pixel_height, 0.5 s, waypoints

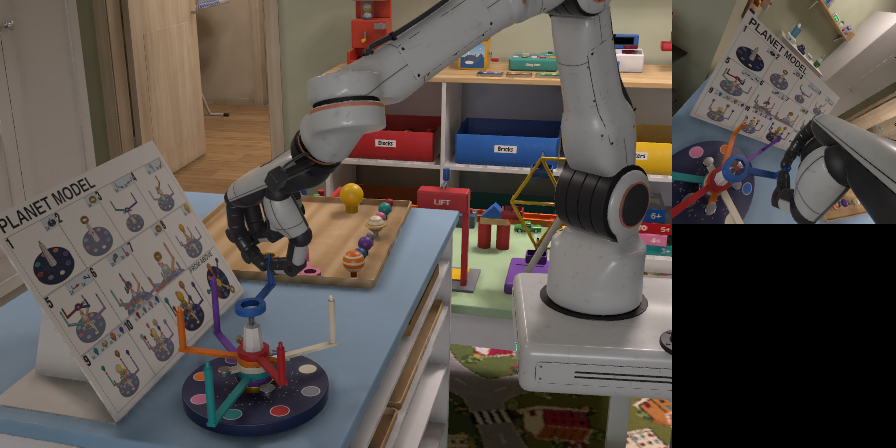R -99 440 1061, 4 99 14, -78 -6 63, 0, tips 24 52 154, 26 77 156, 9 64 89, -14 61 80, -31 59 72. Base. Camera 590, -1 33 94, 100 2 0

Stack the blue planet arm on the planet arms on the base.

R273297110501499499500t501508497i502492496m500500500r500500500l501500500 B500500500
